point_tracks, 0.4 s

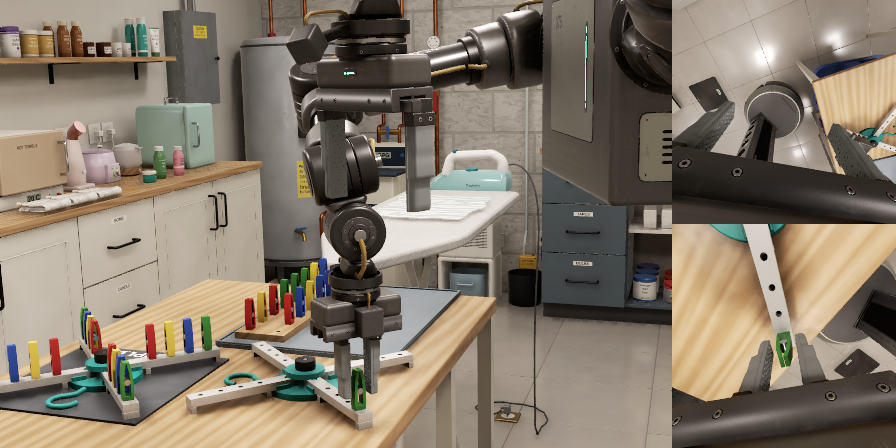R 29 212 1176, 3 98 17, 89 -10 44, 28. L 35 -30 819, 4 98 18, -58 -12 80, 110. Base. Camera 469, -3 -98 -17
0: (354.7, 295.8, 1.156)
1: (340.6, 388.2, 1.166)
2: (372.7, 381.6, 1.187)
10: (370.2, 55.9, 0.797)
11: (332.5, 183.5, 0.871)
12: (421.0, 197.0, 0.766)
base: (0.000, 0.000, 0.000)

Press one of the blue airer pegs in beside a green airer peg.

0: (354.7, 273.8, 1.153)
1: (340.5, 366.6, 1.163)
2: (372.7, 360.3, 1.184)
10: (371.0, 55.4, 0.798)
11: (333.2, 183.1, 0.871)
12: (421.8, 196.5, 0.767)
